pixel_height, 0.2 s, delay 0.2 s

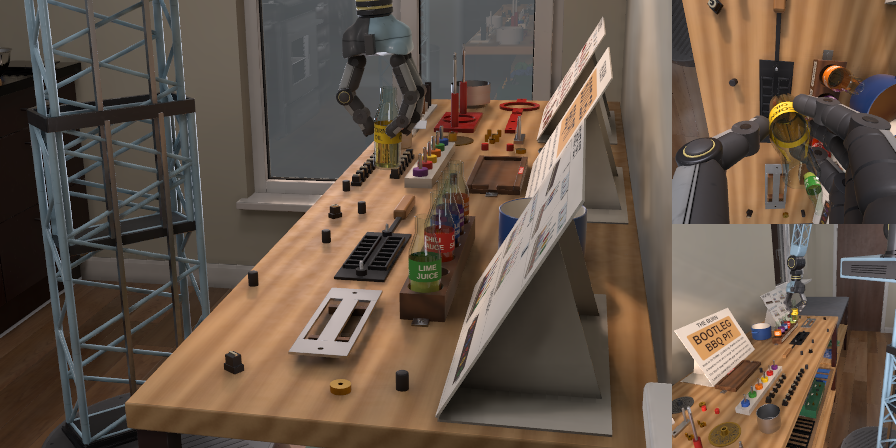R 70 327 1623, 7 100 -1, 97 -7 -24, 40, tips 0 -27 175, 30 18 176, 0 37 180, -30 18 176. Base. Camera 546, -1 30 96, 100 3 0

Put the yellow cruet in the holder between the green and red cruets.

R402107261500500499485t500505499i500503501m500482496r500503501
